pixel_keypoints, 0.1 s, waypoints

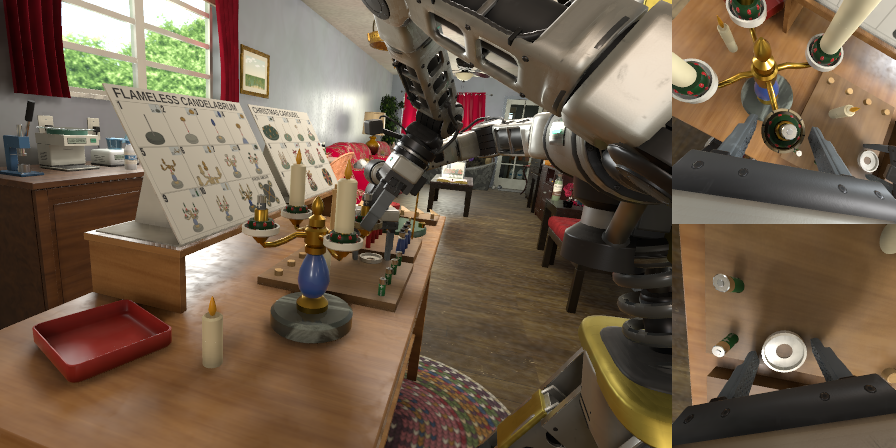R 89 80 996, -7 97 24, -99 -3 -16, 73. L 56 -11 694, -56 80 21, 3 -24 97, 72. Base. Camera 340, 7 -97 -24

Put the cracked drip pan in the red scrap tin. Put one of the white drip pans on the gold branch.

R538476500541545495527545504 L571404501529485465531493538 B500500500
